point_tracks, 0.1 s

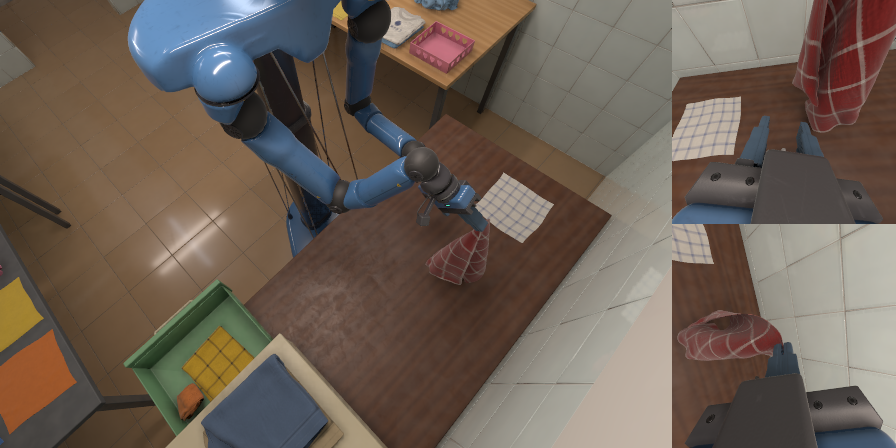R 350 1 840, 72 59 35, 39 8 -92, 2. L 382 -54 1139, 60 78 19, -79 61 4, 40. Base. Camera 1232, -8 -42 -90
0: (448.6, 192.6, 0.798)
1: (475.0, 222.9, 0.850)
2: (481.9, 223.6, 0.830)
10: (430.5, 177.6, 1.117)
11: (443.1, 212.2, 1.141)
12: (457.8, 201.1, 1.138)
base: (0.000, 0.000, 0.000)

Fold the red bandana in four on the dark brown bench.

0: (448.6, 192.5, 0.798)
1: (475.3, 222.9, 0.849)
2: (481.6, 223.5, 0.831)
10: (427.6, 179.6, 1.151)
11: (440.3, 213.5, 1.167)
12: (455.4, 203.0, 1.159)
